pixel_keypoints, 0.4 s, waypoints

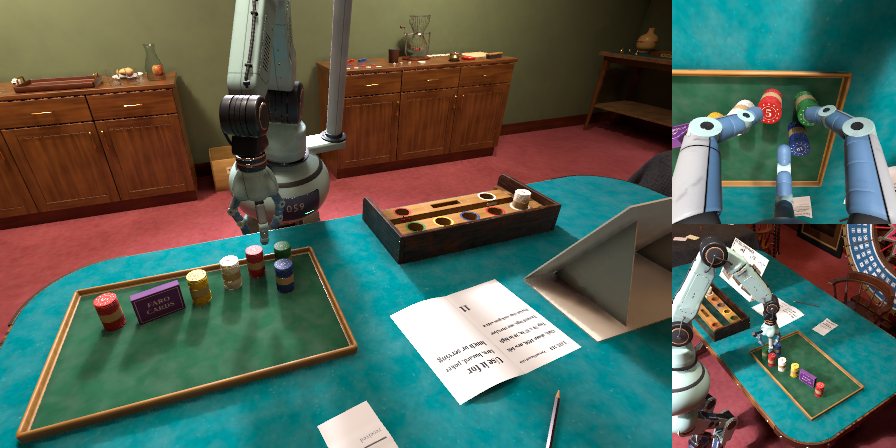R -164 14 838, 2 86 52, 98 9 -18, 54, tips 0 -35 146, 30 17 146, -31 18 146. Base. Camera 558, -2 -86 -51

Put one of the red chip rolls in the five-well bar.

R408436492398509493433514492t500499500i500500500m500500500 B500500500
